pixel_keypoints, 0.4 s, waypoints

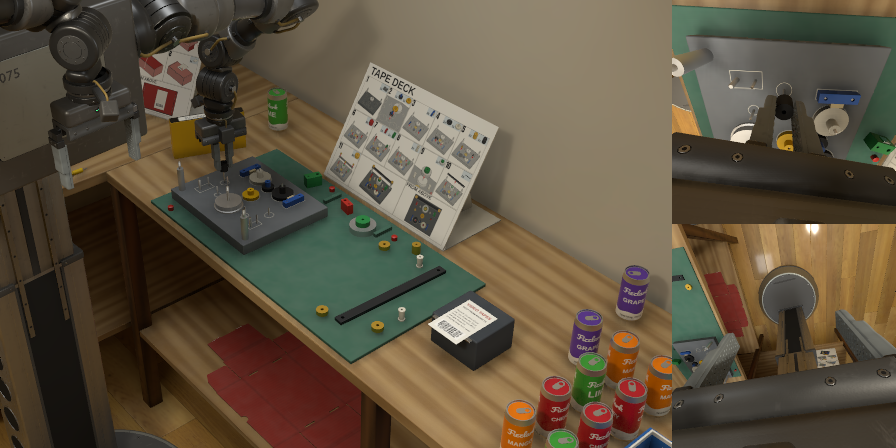R -359 -90 1534, 0 82 57, -72 40 -57, 110. L -268 -145 2384, 0 82 57, 87 -28 40, 19. Base. Camera 1335, 0 -82 -57

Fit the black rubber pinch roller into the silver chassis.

R255307500 L384346502391410500384413503 B500500500
